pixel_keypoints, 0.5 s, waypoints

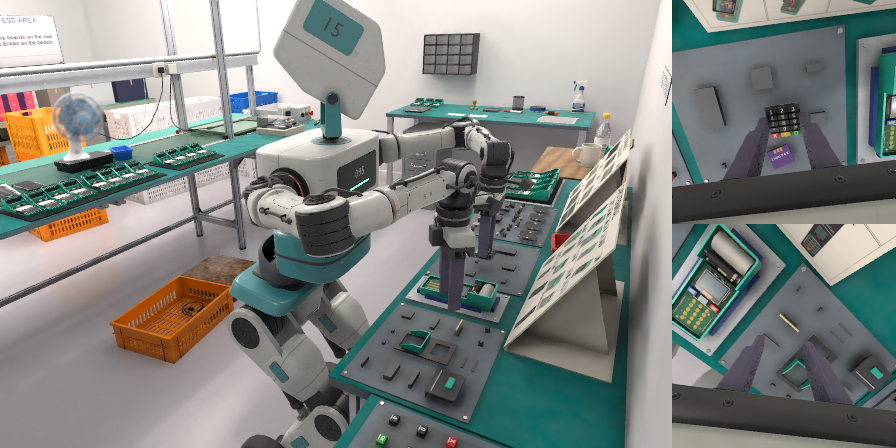R 237 151 974, 4 93 36, 5 36 -93, 56. L 398 65 1242, 2 92 38, -51 34 -79, 44. Base. Camera 1361, -3 -92 -39

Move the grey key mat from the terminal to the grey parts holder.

R613513551604581538622599556 L656488523649555525654542519 B500500500
